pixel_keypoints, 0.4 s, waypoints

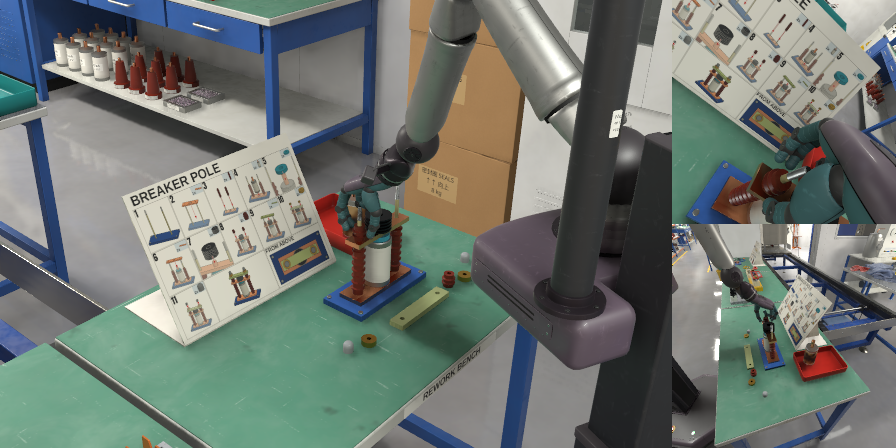R 46 6 1616, -1 88 48, -76 -32 57, 39, tips 15 20 124, 24 74 125, 6 74 125, -10 40 66, -22 39 59. Camera 1756, 1 -88 -48

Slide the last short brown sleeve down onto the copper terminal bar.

R536369484547463483521448485t500500500i500500500m500500500r500500500l500500500
